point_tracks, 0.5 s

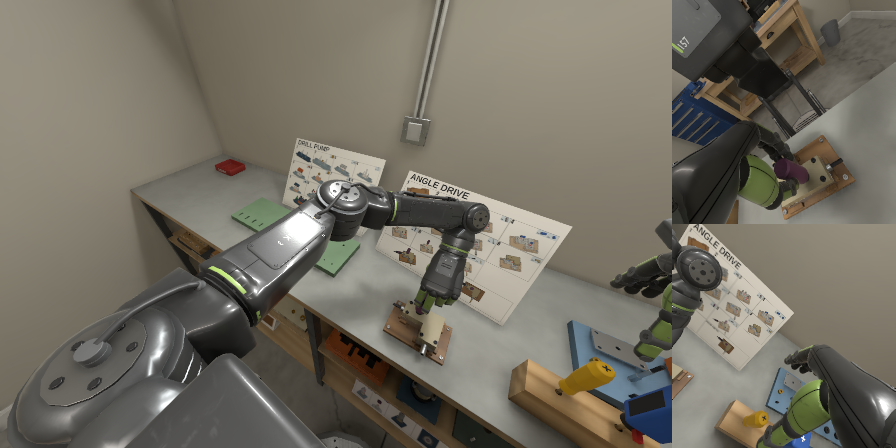R 408 122 306, 0 77 64, 58 -52 62, 96, tips 15 -12 123, 21 106 124, 4 106 125, -13 107 122, -28 104 102. L 217 186 549, 1 78 63, 55 -53 65, 20, tips 16 -27 124, 24 -62 125, 6 -62 125, -10 -42 56, -22 -41 52. Base. Head 36 40. Camera 606, 0 -77 -64
0: (733.5, 252.5, 0.229)
1: (645.4, 349.5, 0.270)
2: (624.0, 283.2, 0.343)
3: (0.015, -0.012, 0.123)
4: (0.021, 0.106, 0.124)
5: (0.004, 0.106, 0.125)
6: (-0.013, 0.107, 0.122)
7: (-0.028, 0.104, 0.102)
10: (437.3, 266.8, 0.474)
11: (426.0, 292.9, 0.562)
12: (421.2, 305.0, 0.536)
13: (0.016, -0.027, 0.124)
14: (0.024, -0.062, 0.125)
15: (0.006, -0.062, 0.125)
16: (-0.010, -0.042, 0.056)
17: (-0.022, -0.041, 0.052)
base: (0.000, 0.000, 0.000)
head: (0.620, 0.697)

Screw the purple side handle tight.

0: (732.1, 253.1, 0.230)
1: (644.5, 349.6, 0.271)
2: (623.2, 283.5, 0.343)
10: (438.0, 266.9, 0.475)
11: (427.0, 295.9, 0.557)
12: (420.5, 301.2, 0.545)
13: (0.015, -0.038, 0.121)
14: (0.023, -0.055, 0.123)
15: (0.006, -0.056, 0.122)
16: (-0.011, -0.042, 0.056)
17: (-0.022, -0.042, 0.051)
head: (0.622, 0.697)
